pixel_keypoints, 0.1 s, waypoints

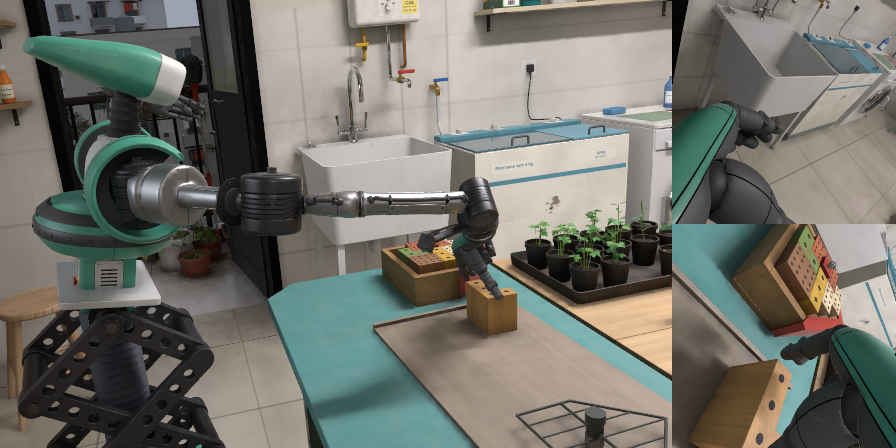R 273 109 1149, 43 84 34, -25 -25 94, 96, tips 15 -12 123, 24 102 126, 7 107 126, -10 41 66, -22 39 60. L -415 -336 1804, 92 39 0, -9 22 -97, 96, tips 15 12 123, 21 -106 124, 4 -106 125, -13 -107 122, -28 -104 102. Base. Camera 1324, -8 -96 -28

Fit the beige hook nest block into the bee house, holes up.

R621518504657613507631582500t500508502i500497500m500495500r500500499l500500500 L321304500352329500364327500 B500500500
